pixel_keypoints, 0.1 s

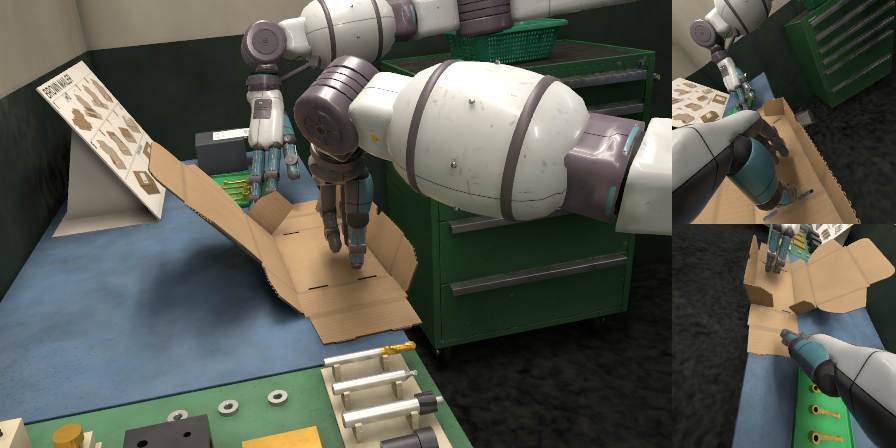R -105 -95 1197, 16 76 63, -19 65 -73, 35, tips 72 128 92, 38 177 120, 6 190 126. L 20 30 857, 9 92 38, 23 35 -91, 44, tips 21 -25 154, 30 -93 155, 6 -88 154. Base. Camera 1243, -9 -92 -38

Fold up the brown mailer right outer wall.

R440358506456422506450447507m500502497 L506411498519544501508519496t500497500i499505499m500499500 B500500500
